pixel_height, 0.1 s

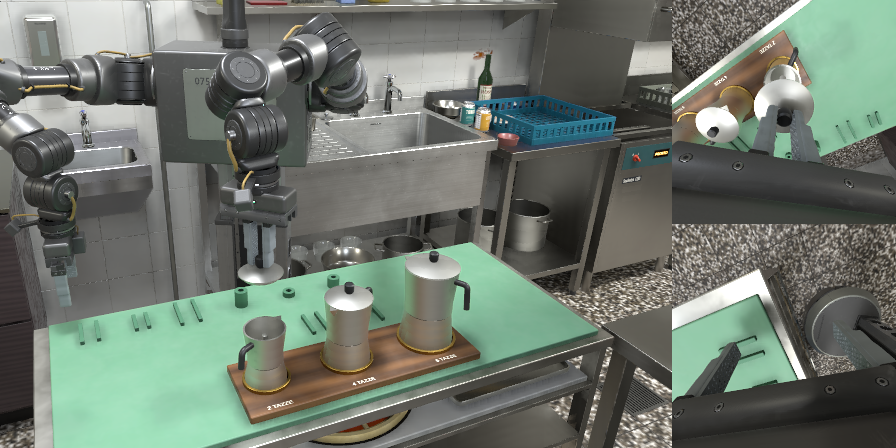R -533 642 1072, 0 100 0, -28 -1 96, 109. L -110 454 860, 1 100 -1, -94 1 35, 17. Base. Camera 727, 1 41 91, 100 -3 0

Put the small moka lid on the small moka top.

R068284086500500500500 L261256273500500500491 B500500500
